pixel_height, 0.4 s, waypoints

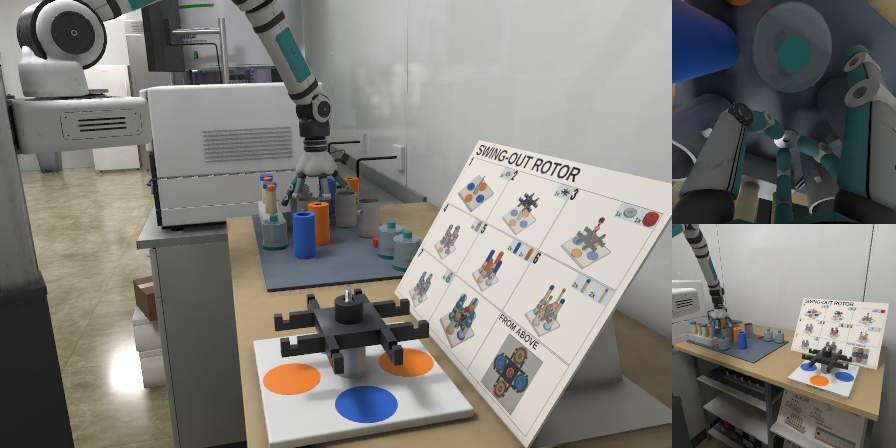R -55 328 1336, 1 100 -1, -24 -1 -97, 25, tips 0 -13 132, 96 -31 141, 14 19 133, -15 20 132, -102 -34 138. Base. Camera 376, -1 27 96, 100 3 0

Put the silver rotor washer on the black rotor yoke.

R317182122500500500485t500501498i501499499m498498498r502498499l504502503
